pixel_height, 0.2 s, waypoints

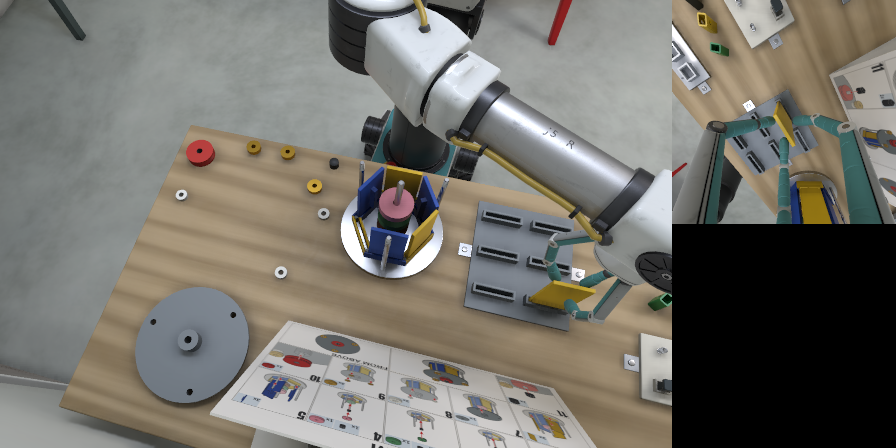R 316 631 181, 0 100 0, -96 0 -27, 32, tips 0 -22 200, 20 11 200, -19 11 199. Camera 738, -3 91 41, 100 3 0

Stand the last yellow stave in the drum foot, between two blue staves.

R571286107500500500482t500507500i489494497m506496501
